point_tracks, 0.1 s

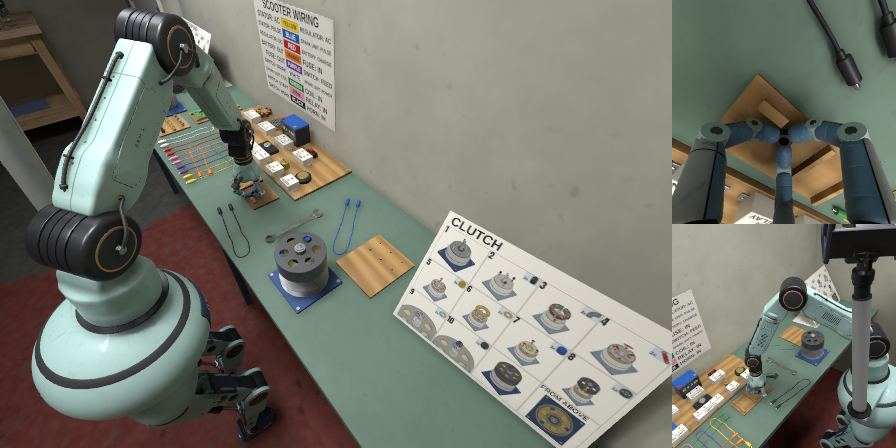R -291 -101 1098, 1 68 73, -76 -47 45, 12, tips 0 -14 131, 12 7 131, -12 7 131. Base. Camera 736, -2 -68 -73
0: (245.1, 166.8, 1.010)
1: (255.7, 196.3, 1.091)
2: (249.8, 192.4, 1.106)
3: (0.000, -0.014, 0.131)
4: (0.012, 0.007, 0.131)
5: (-0.012, 0.007, 0.131)
base: (0.000, 0.000, 0.000)

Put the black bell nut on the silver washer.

0: (244.8, 165.8, 1.008)
1: (254.3, 194.7, 1.091)
2: (250.7, 192.3, 1.100)
3: (0.000, -0.009, 0.129)
4: (0.005, 0.003, 0.126)
5: (-0.005, 0.003, 0.126)
